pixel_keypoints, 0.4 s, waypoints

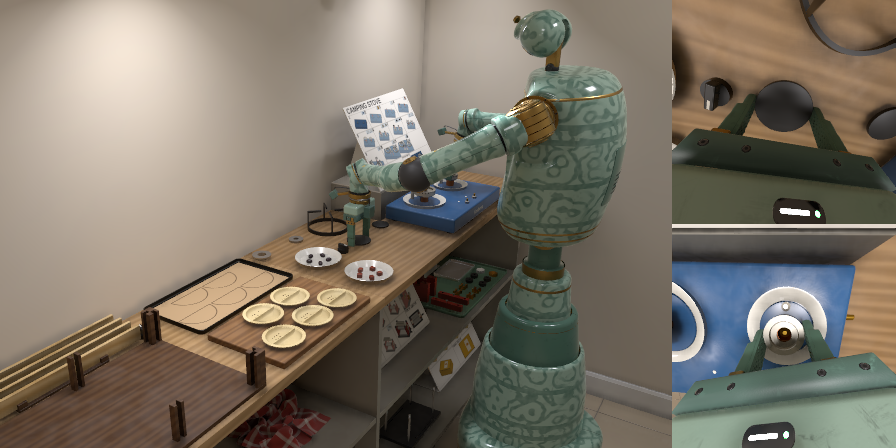R 410 -177 2482, -26 86 43, 31 -35 88, 50. L 71 43 2151, -1 93 37, 54 -30 78, 75. Base. Camera 1706, 0 -93 -37

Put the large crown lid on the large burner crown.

R624379500611430498614420502 L522465500528513498515526502
